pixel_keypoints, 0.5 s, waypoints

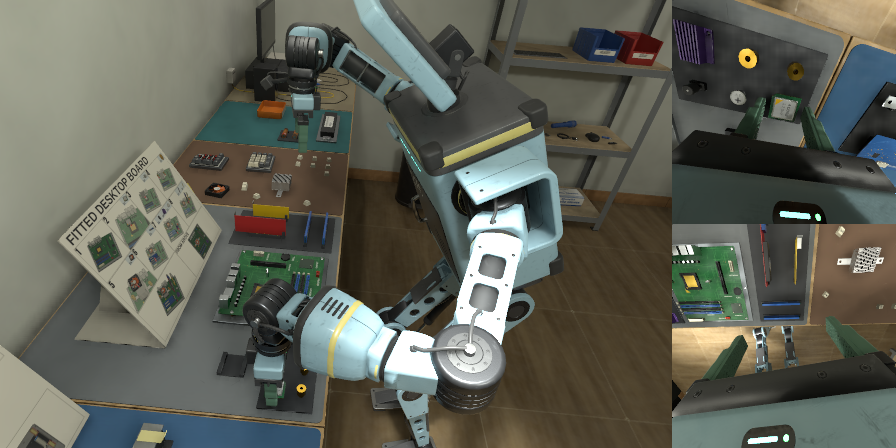R -89 -220 1135, -7 82 57, -14 -57 81, 110. L -116 304 840, -6 82 57, -4 57 -82, 50. Base. Camera 764, 7 -82 -57

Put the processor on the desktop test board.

R465300500 L436675500436755512440722490 B500500500
